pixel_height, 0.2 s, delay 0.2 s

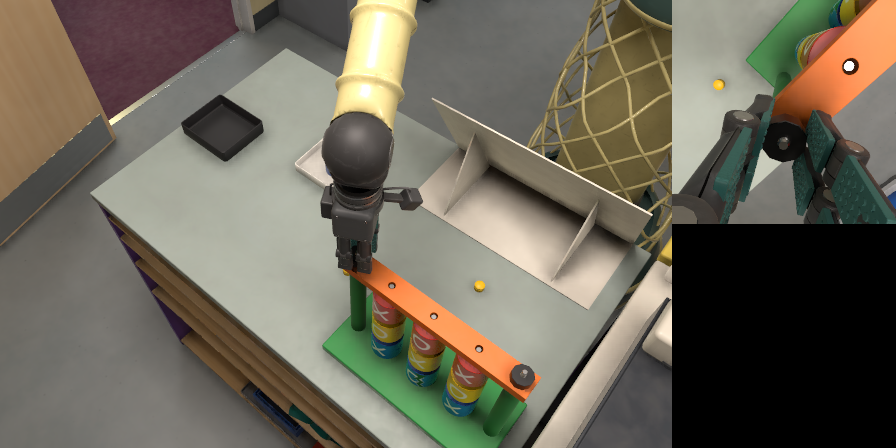R 7 771 489, 0 100 0, -24 0 -97, 27. Camera 1045, -3 82 57, 100 3 0

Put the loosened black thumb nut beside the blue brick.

R357250275501412499473
